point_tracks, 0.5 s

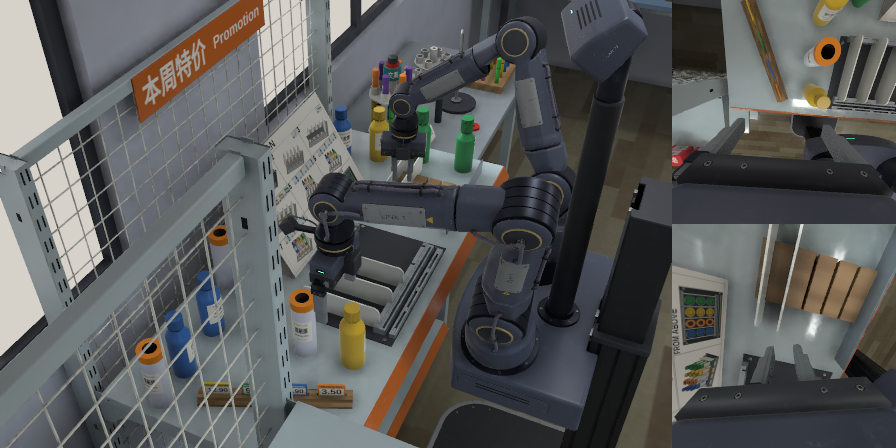R 171 -126 1964, 2 78 63, 99 6 -10, 26. L 0 131 1395, 2 77 64, 43 -58 69, 110. Base. Camera 1278, -2 -77 -64
0: (402.8, 135.0, 1.889)
1: (392.1, 173.9, 1.967)
2: (410.1, 174.9, 1.962)
10: (333.7, 244.9, 1.319)
11: (350.1, 272.0, 1.440)
12: (319.5, 317.7, 1.350)
base: (0.000, 0.000, 0.000)

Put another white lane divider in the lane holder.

0: (409.9, 125.3, 1.966)
1: (400.0, 161.5, 2.050)
2: (416.2, 165.4, 2.034)
10: (333.9, 244.6, 1.319)
11: (350.1, 271.8, 1.440)
12: (319.5, 317.4, 1.351)
